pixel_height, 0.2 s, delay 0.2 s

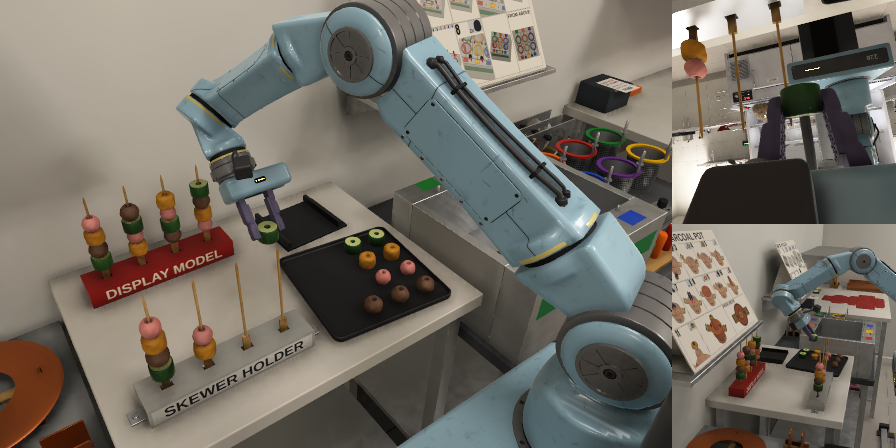R -116 481 672, 37 77 -53, 82 0 57, 30. Base. Camera 669, 0 57 82, 100 0 0

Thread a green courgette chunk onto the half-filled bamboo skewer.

R226228231499500500497
